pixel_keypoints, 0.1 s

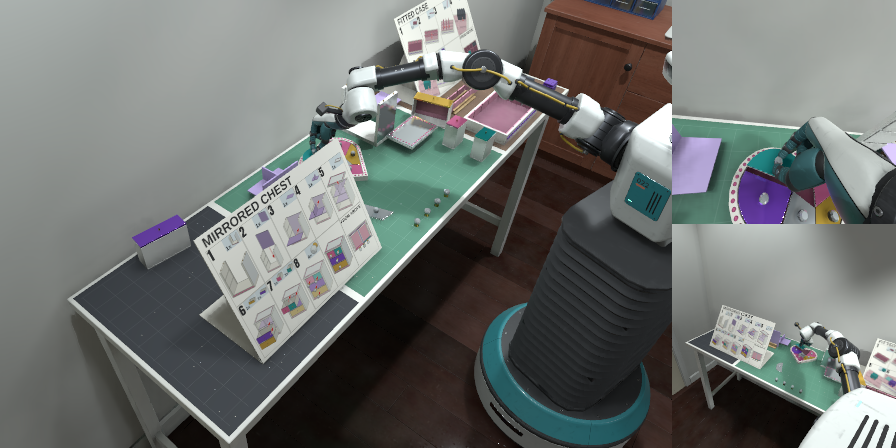R -58 -213 1560, -31 78 54, -48 -62 62, 2, tips 15 34 124, 16 59 125, 7 45 64, -10 42 57, -21 41 52. Base. Camera 997, 3 -71 -70

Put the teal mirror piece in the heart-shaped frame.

R492331502479390503478386500t500507498i501493498m500500499r500500499l500500500 B500500500
